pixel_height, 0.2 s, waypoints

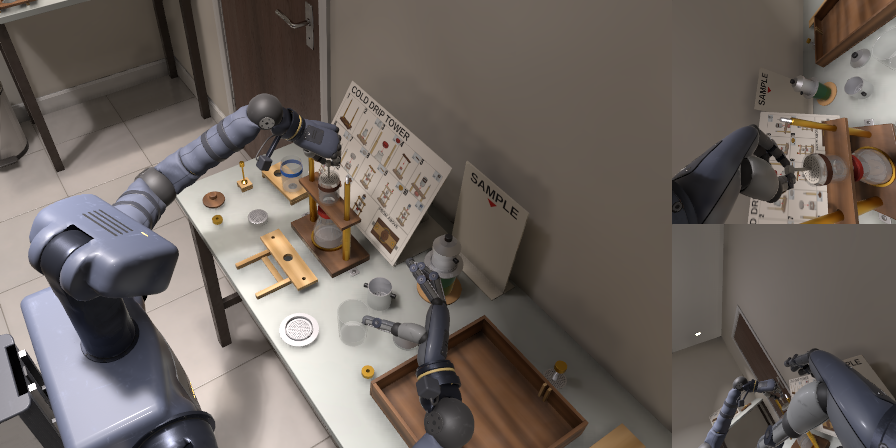R 90 834 628, -70 5 71, 63 -43 65, 96, tips 15 -12 123, 21 106 124, 4 106 125, -13 107 122, -28 104 102. L -19 964 1102, 15 87 46, -96 2 29, 2, tips 15 -35 124, 16 -59 125, 7 -45 63, -10 -43 56, -22 -41 51. Base. Camera 1251, 0 73 68, 100 0 0

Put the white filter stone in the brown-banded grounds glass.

R390292417 L327165274500500500498t501490496i502510497m500500500r500500500l500500500 B500500500
